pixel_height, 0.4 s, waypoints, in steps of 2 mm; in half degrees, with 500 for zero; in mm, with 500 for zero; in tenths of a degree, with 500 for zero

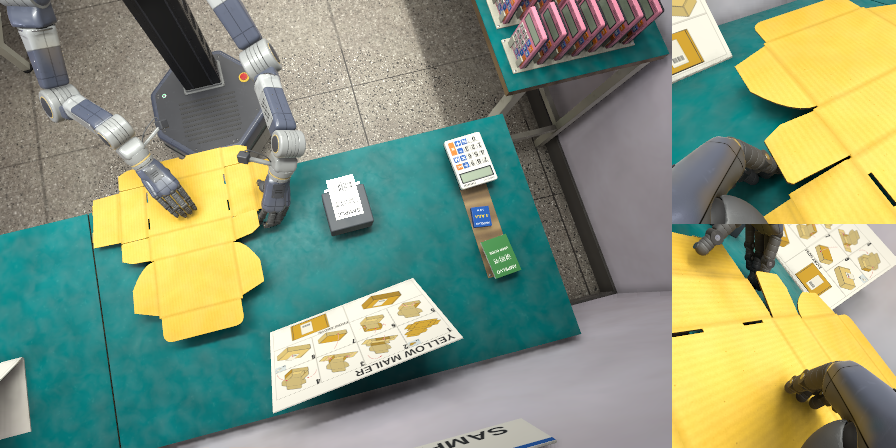R -452 1139 309, 6 97 -22, 69 -20 -69, 96, tips 15 -13 123, 21 106 124, 4 107 125, -13 107 122, -28 104 102. L -217 1126 284, -45 89 8, -7 -12 99, 96, tips 15 12 123, 21 -101 126, 4 -106 125, -13 -107 122, -28 -104 102. Base. Camera 1937, 0 98 19, 100 0 0

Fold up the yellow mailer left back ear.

R180196395527501506500t502503501i500499500m500498500r500500500 L260202406500500500500t500500500i501492498m500501500 B500500500
